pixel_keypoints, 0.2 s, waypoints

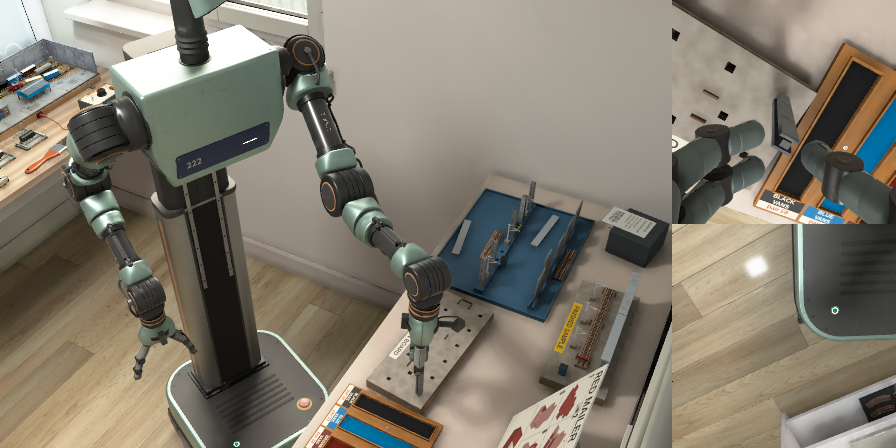R -433 344 1912, 4 77 64, 81 -40 43, 126, tips 0 -75 146, 12 74 147, -12 74 147. L 171 287 1567, 0 79 62, -13 61 -78, 20, tips 0 19 145, 12 -19 146, -12 -19 147. Base. Camera 2139, -4 -77 -64

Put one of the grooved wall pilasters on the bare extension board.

R320653500303722500355681500 L585628506582705500583681504t500502500i500501499m500499500 B500500500
